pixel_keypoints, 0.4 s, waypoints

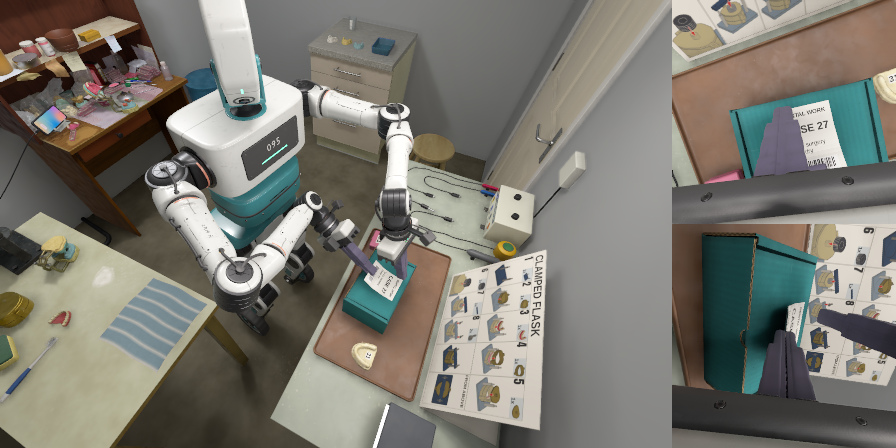R 99 132 856, 67 71 22, 53 -25 -81, 0. L 183 139 832, 21 72 66, -59 63 -50, 0. Base. Camera 881, 3 -61 -79

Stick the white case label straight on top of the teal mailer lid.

R505527511530571511535569511 L555550515557594513560586513 B500500500
